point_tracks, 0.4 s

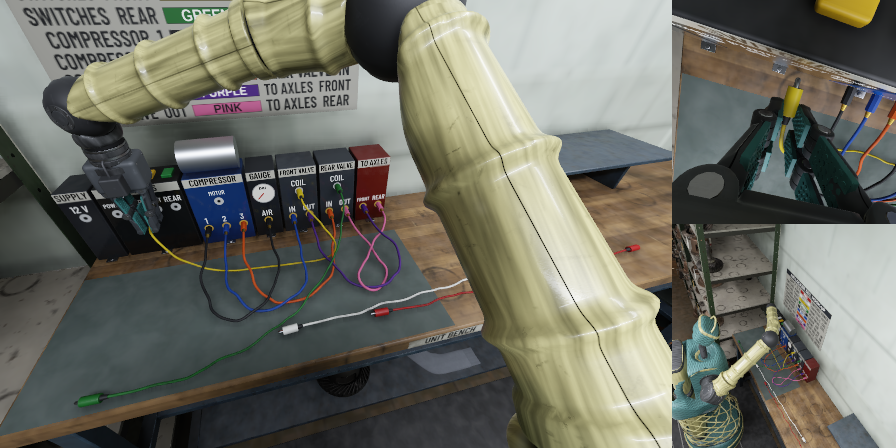R -393 -9 589, -2 74 68, 97 -15 19, 13. Head -4 39. Camera 499, 0 -78 -62
0: (118.3, 169.1, 0.508)
1: (138.5, 219.9, 0.586)
2: (155.9, 217.6, 0.593)
head: (-0.066, 0.673)

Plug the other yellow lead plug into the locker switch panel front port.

0: (121.2, 164.2, 0.523)
1: (143.6, 214.7, 0.601)
2: (154.0, 213.3, 0.605)
